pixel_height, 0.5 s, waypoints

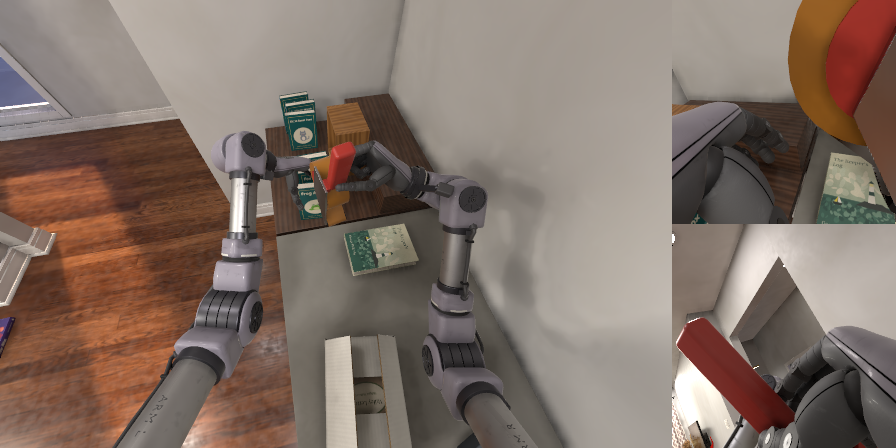R 4 345 322, -93 11 -35, -36 -51 79, 15, tips 17 26 124, 21 57 125, 5 55 125, -12 43 55, -28 40 51. L -60 523 426, 40 89 -23, -66 11 -74, 87, tips 15 5 124, 25 -98 125, 5 -98 125, -15 -98 122, -38 -93 107. Base. Head 0 58. Camera 837, 0 85 53, 100 0 0

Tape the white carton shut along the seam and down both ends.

R337175493500500500485t501541483i498476487m500484491r500500500l500500500 L313192314500500500500t500499501i500501500m500500500r500500500l499497498 B370549398 E501500
